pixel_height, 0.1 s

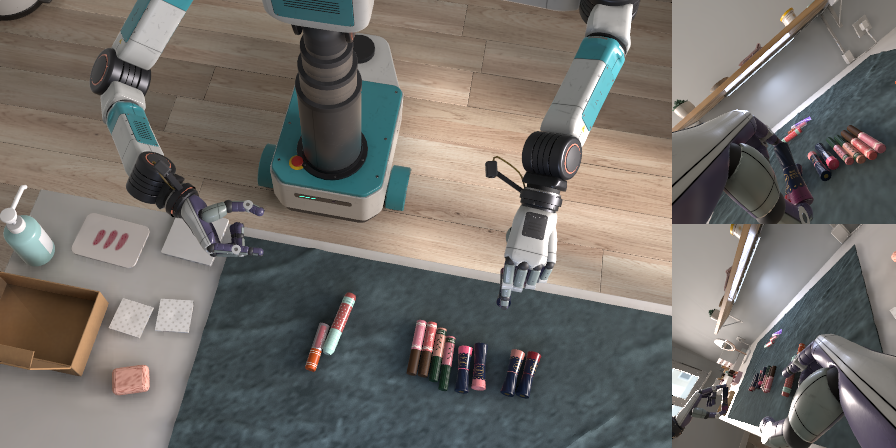R -170 1205 612, 100 -3 -1, 0 25 -97, 32, tips 15 12 122, 15 83 123, 6 37 87, -9 31 78, -18 32 70. L 247 1198 507, -13 91 -39, 24 41 88, 46, tips 15 -3 122, 15 -91 122, 6 -37 86, -8 -31 78, -18 -32 70. Camera 1326, -2 89 46, 100 3 0

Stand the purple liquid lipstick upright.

R258232119500500497501t500500500i500501500m500499500r500500499l501500500 L497265137490503503485t501491500i500511501m500500500l500500500
